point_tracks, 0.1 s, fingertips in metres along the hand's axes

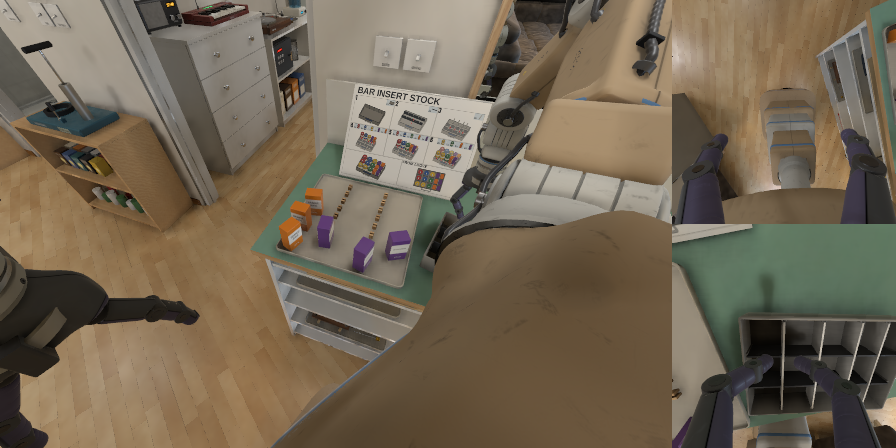R 351 -18 698, 4 72 69, 83 36 -42, 23, tips 0 -21 146, 0 19 147. L -219 148 268, 0 67 74, 64 -57 51, 126, tips 0 75 146, 0 -74 147. Base. Head -50 48. Camera 609, 0 -67 -75
0: (484.4, 177.9, 0.615)
1: (459.9, 213.4, 0.707)
2: (477.0, 219.2, 0.688)
3 thumb: (0.000, -0.021, 0.146)
4 index: (0.000, 0.019, 0.147)
10: (10.4, 323.4, 0.179)
11: (185.6, 315.3, 0.306)
12: (29.4, 440.7, 0.231)
13 thumb: (0.000, 0.075, 0.146)
14 index: (0.000, -0.074, 0.147)
base: (0.000, 0.000, 0.000)
head: (-0.872, 0.838)

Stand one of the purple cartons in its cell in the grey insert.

0: (479.3, 165.1, 0.603)
1: (450.4, 200.2, 0.702)
2: (475.8, 210.8, 0.670)
3 thumb: (0.000, -0.032, 0.146)
4 index: (0.000, 0.031, 0.146)
10: (9.6, 323.5, 0.179)
11: (185.3, 315.3, 0.306)
12: (29.0, 440.8, 0.231)
